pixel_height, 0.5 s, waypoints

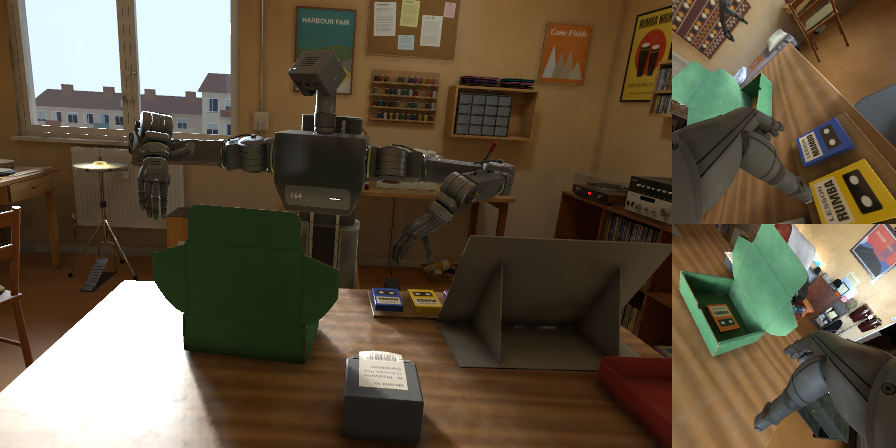R -384 249 1018, 0 100 0, 30 0 -95, 81, tips 13 -11 103, 17 88 105, 3 90 105, -11 91 102, -23 88 86. L 210 356 1083, 0 100 -1, 98 0 21, 80, tips 12 7 104, 17 -86 105, 3 -86 106, -10 -86 102, -23 -84 88. Base. Camera 494, 1 25 97, 100 -6 0

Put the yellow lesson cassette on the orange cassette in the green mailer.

R161208245500500500500t500500500i500502500m500500500r500500500l500500500 L426265111501517500499t500500500i500501500m500500500r500500500l500499499 B500500500
